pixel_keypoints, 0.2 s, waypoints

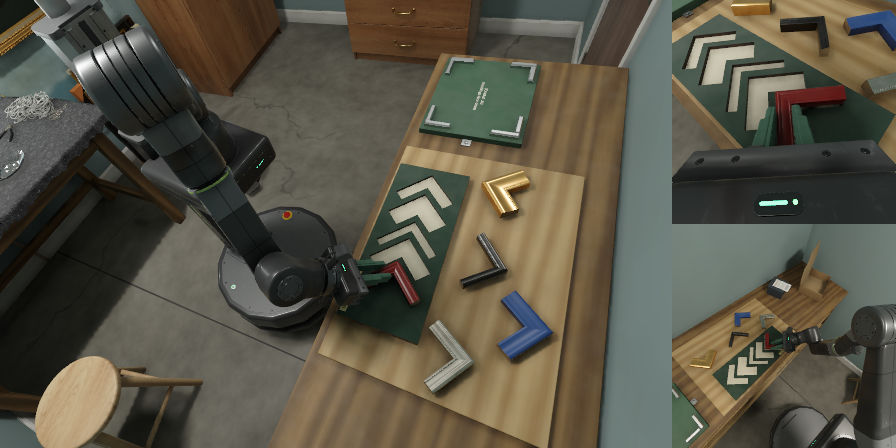R 94 98 753, 84 1 55, 35 76 -55, 20. Base. Camera 1599, -19 -52 -83

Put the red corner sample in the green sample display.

R495576506542564498546576513 B500500500
